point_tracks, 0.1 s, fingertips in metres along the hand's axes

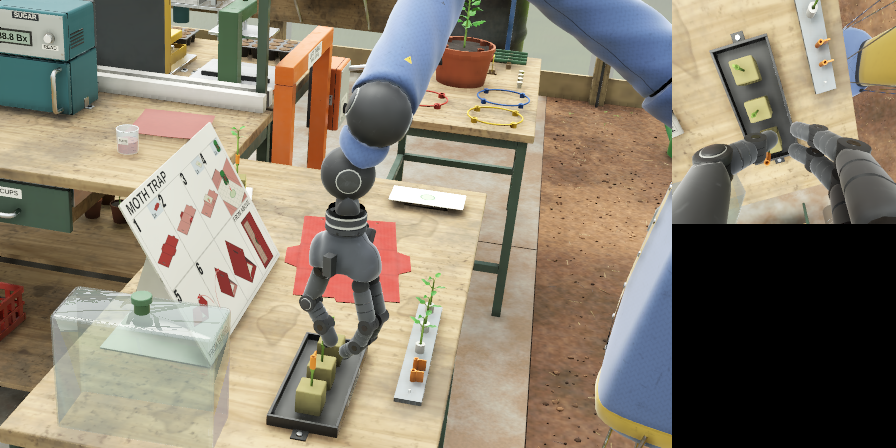R 8 172 1445, -3 92 39, 85 23 -48, 14, tips 0 -20 176, 15 17 178, -15 17 178. Base. Camera 879, 7 -91 -42
0: (343.5, 265.0, 1.398)
1: (330.9, 334.1, 1.453)
2: (350.4, 340.7, 1.437)
3 thumb: (0.000, -0.020, 0.176)
4 index: (0.015, 0.017, 0.178)
5 middle: (-0.015, 0.017, 0.178)
base: (0.000, 0.000, 0.000)

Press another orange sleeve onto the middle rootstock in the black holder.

0: (362.2, 262.4, 1.409)
1: (351.1, 330.5, 1.466)
2: (364.1, 338.2, 1.446)
3 thumb: (0.000, -0.019, 0.176)
4 index: (0.015, 0.016, 0.178)
5 middle: (-0.015, 0.017, 0.179)
